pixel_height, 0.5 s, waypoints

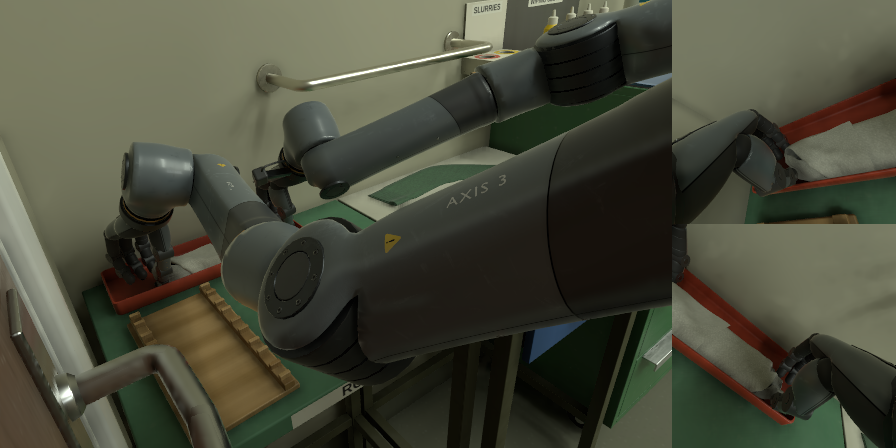R -125 389 720, -1 100 4, -59 -4 81, 24, tips 17 25 124, 25 66 125, 6 65 125, -14 66 121. L -307 390 596, -2 100 2, 81 3 -59, 22, tips 17 -27 123, 25 -66 125, 6 -66 124, -14 -66 121. Camera 425, -3 48 88, 100 7 0

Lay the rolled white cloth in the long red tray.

R278208069505500503501t500501500i500501500m500502500r500501500 L147254067504500502501t500500500i500500500m500499500r500498500
